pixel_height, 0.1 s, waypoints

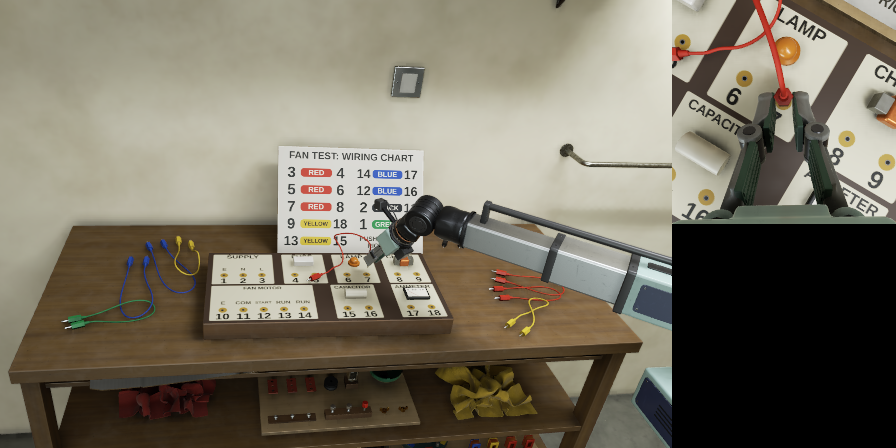R 164 779 1239, -38 81 45, 76 0 65, 14. Base. Camera 884, 4 49 87, 100 -9 0

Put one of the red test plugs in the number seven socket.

R372261092500500500486 B500499500
